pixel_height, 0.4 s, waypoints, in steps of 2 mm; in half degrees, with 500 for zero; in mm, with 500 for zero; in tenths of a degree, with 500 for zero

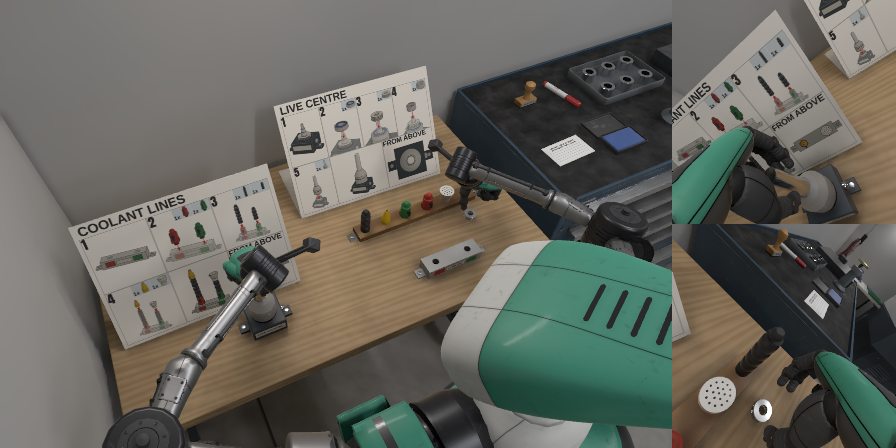R 342 1006 887, 0 100 -1, 82 0 57, 49, tips 15 15 125, 24 78 125, 6 79 125, -10 41 66, -21 39 60. L -171 917 581, -1 100 -1, 53 0 -85, 27, tips 15 -26 124, 24 -68 126, 6 -68 125, -10 -41 63, -22 -40 57. Base. Camera 1932, -1 78 63, 100 1 0

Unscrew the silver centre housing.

R473199463500500500499t500500500i500500500m500500500r500500500l501500500 L257283508499589498501t500500500i500500500m500500500r500500503l501500502 B500500500
